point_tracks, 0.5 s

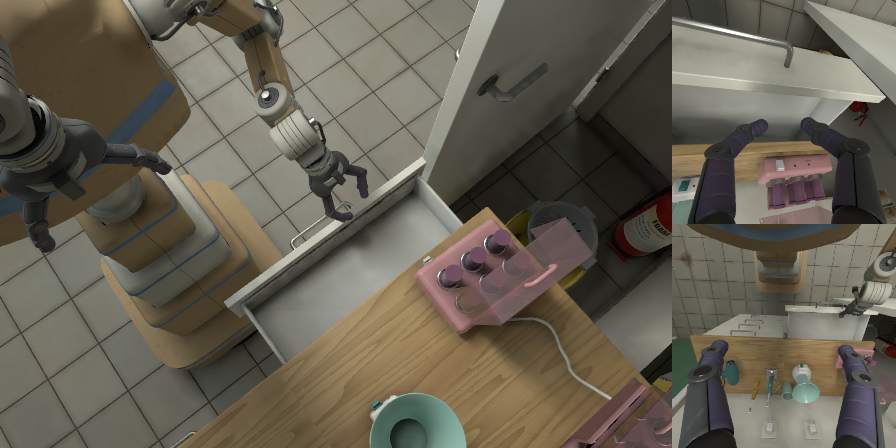R -255 -23 584, 0 31 95, 79 -58 19, 126, tips 0 -74 146, 0 74 147. L 40 -42 1090, 47 47 74, 58 -80 14, 38, tips 0 28 146, 0 -27 147. Camera 1193, 0 -31 -95
0: (48.0, 155.5, 0.470)
1: (44.2, 240.8, 0.570)
2: (160.2, 165.0, 0.598)
3: (0.000, -0.074, 0.146)
4: (0.000, 0.074, 0.147)
10: (326.1, 170.9, 1.001)
11: (362.3, 191.7, 1.094)
12: (346.1, 214.0, 1.086)
13: (0.000, 0.028, 0.146)
14: (0.000, -0.027, 0.147)

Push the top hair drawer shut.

0: (47.0, 155.4, 0.470)
1: (43.7, 240.9, 0.570)
2: (159.7, 165.0, 0.598)
10: (293.4, 160.8, 1.077)
11: (327.8, 190.4, 1.164)
12: (307.6, 206.9, 1.156)
